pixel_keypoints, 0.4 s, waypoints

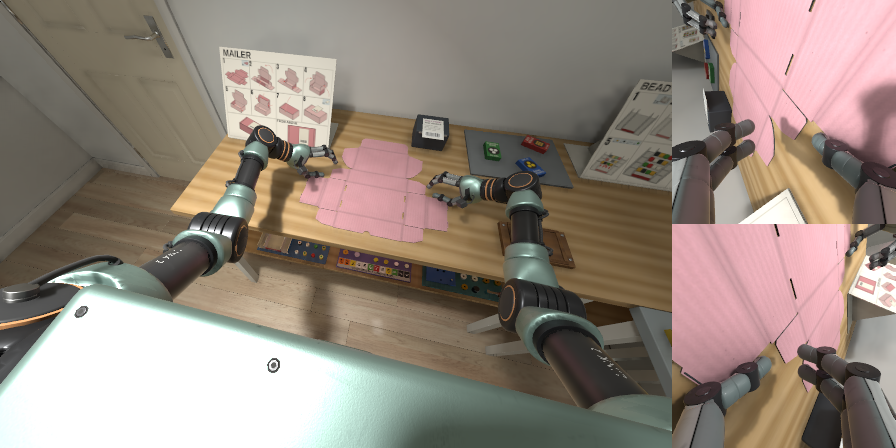R 327 -112 769, -60 -11 79, -46 -76 -46, 26, tips 0 -22 145, 12 22 147, -12 22 147. L -33 -197 808, 77 14 62, -58 56 59, 58, tips 0 38 145, 12 -38 147, -12 -38 147. Base. Head 13 57. Camera 619, 0 -54 -84

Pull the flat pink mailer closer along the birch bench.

R637469461599477469594455462t500497501i500500500m500500500 L454415462479444470493417460t500502500i500500500m500500500 B500500500
